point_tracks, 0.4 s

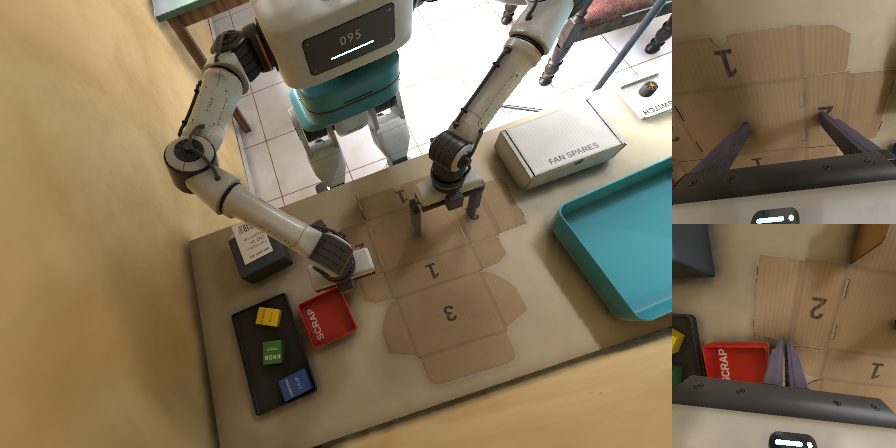R 35 144 832, 17 35 92, 95 -32 -5, 5. L 268 -6 854, 22 50 84, 94 -34 -4, 128. Base. Camera 846, -17 -35 -92
0: (342.1, 271.6, 0.722)
1: (344.8, 284.1, 0.833)
2: (354.5, 280.9, 0.832)
10: (445.5, 193.0, 0.754)
11: (471.6, 210.5, 0.851)
12: (414.9, 231.0, 0.857)
base: (0.000, 0.000, 0.000)

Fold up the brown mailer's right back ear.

0: (347.7, 279.3, 0.728)
1: (349.1, 291.1, 0.839)
2: (359.8, 287.6, 0.837)
10: (444.6, 196.1, 0.766)
11: (470.5, 212.7, 0.864)
12: (414.7, 233.3, 0.870)
